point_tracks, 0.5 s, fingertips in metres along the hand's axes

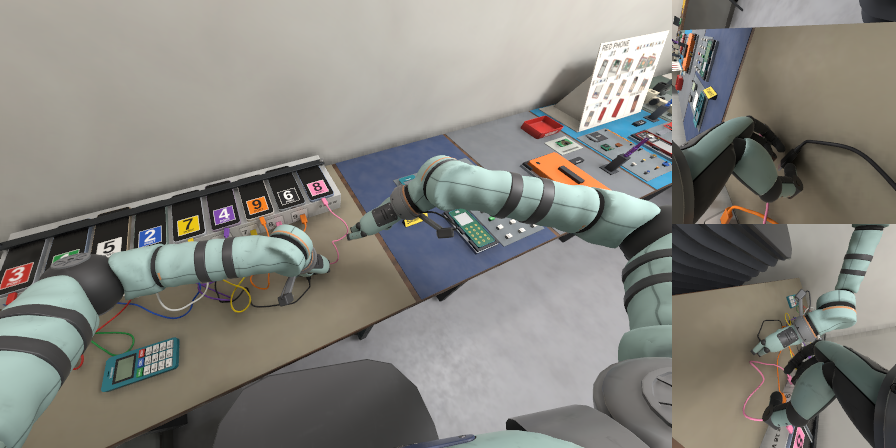R 62 19 529, -17 25 95, -92 31 -25, 18, tips 14 18 90, 14 60 92, 5 37 63. L -70 124 601, -42 39 82, -89 3 -46, 11, tips 14 -23 91, 14 -56 91, 5 -36 62. Base. Head -9 46. Camera 1331, 2 -58 -82
0: (382.7, 216.7, 0.415)
1: (370.6, 228.8, 0.534)
2: (355.4, 234.3, 0.525)
3 thumb: (0.014, 0.018, 0.090)
4 index: (0.014, 0.060, 0.092)
5 middle: (0.005, 0.037, 0.063)
10: (325.3, 259.9, 0.503)
11: (301.1, 273.2, 0.594)
12: (312.5, 271.7, 0.609)
13 thumb: (0.014, -0.023, 0.091)
14 index: (0.014, -0.056, 0.091)
15 middle: (0.005, -0.036, 0.062)
base: (0.000, 0.000, 0.000)
head: (-0.149, 0.798)

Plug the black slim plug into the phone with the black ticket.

0: (382.6, 216.6, 0.415)
1: (370.6, 228.8, 0.534)
2: (355.4, 234.3, 0.525)
4 index: (0.014, 0.059, 0.092)
5 middle: (0.005, 0.037, 0.062)
10: (325.2, 260.2, 0.504)
11: (302.5, 273.3, 0.597)
12: (310.8, 272.2, 0.607)
13 thumb: (0.014, -0.028, 0.091)
14 index: (0.015, -0.048, 0.092)
15 middle: (0.005, -0.036, 0.063)
